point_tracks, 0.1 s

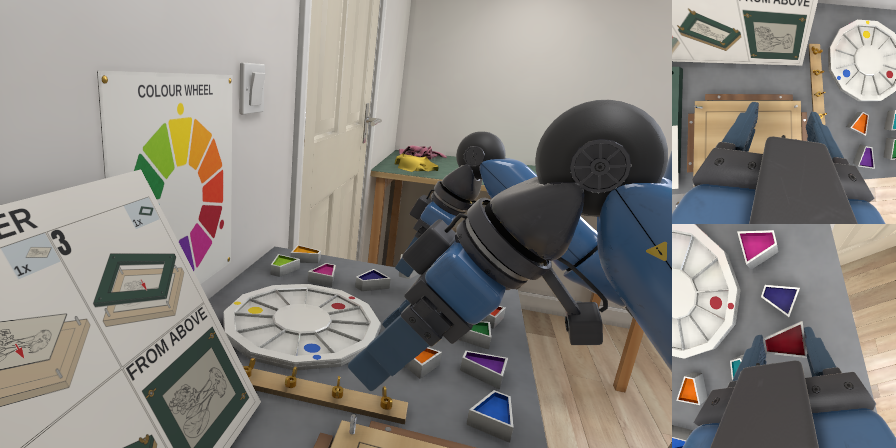R 134 67 861, -43 79 43, 41 -25 88, 55. L 45 107 420, -57 67 48, 44 -25 87, 70. Base. Camera 1182, 7 -95 -30
0: (445.1, 206.3, 0.810)
1: (403.7, 267.1, 0.828)
2: (415.0, 253.7, 0.894)
10: (483.9, 257.8, 0.363)
11: (402.0, 322.9, 0.459)
12: (366.3, 371.0, 0.381)
base: (0.000, 0.000, 0.000)

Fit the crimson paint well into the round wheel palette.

0: (421.7, 208.0, 0.778)
1: (379.1, 268.1, 0.808)
2: (394.7, 257.5, 0.861)
10: (483.5, 258.1, 0.363)
11: (401.7, 323.1, 0.459)
12: (365.9, 371.3, 0.381)
